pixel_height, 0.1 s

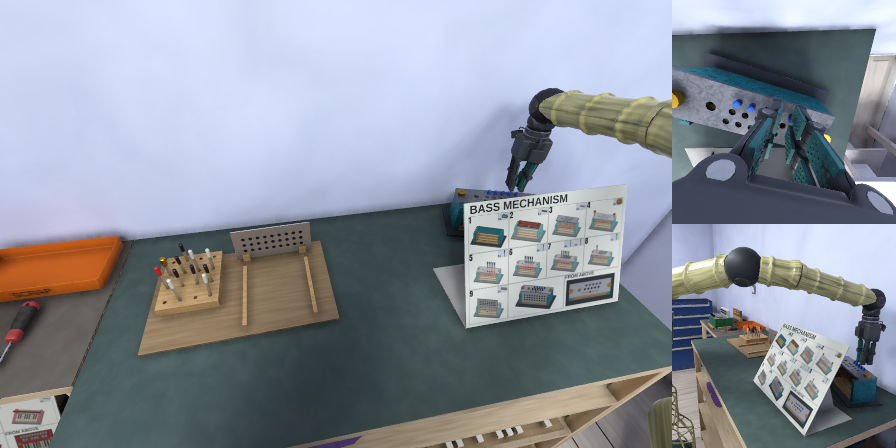R 545 541 816, -1 100 -3, 99 1 -13, 15. Base. Head -5 41. Camera 693, 0 65 76, 100 0 0

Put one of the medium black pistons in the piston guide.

R502181161500498500500 B500500500
